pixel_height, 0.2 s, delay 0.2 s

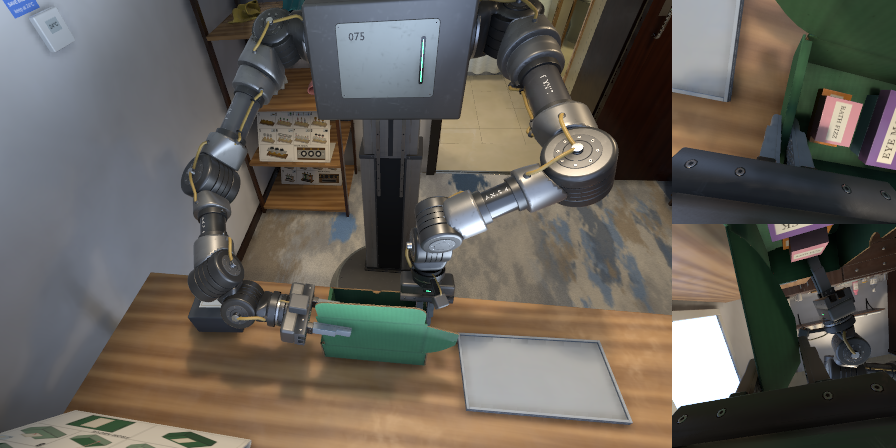R -45 648 357, 98 18 -13, 14 0 99, 37. L 125 770 418, -4 97 -26, -99 0 14, 9. Base. Camera 817, -7 72 69, 99 10 0

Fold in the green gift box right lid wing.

R345320168500501500472 L423318047500501500491
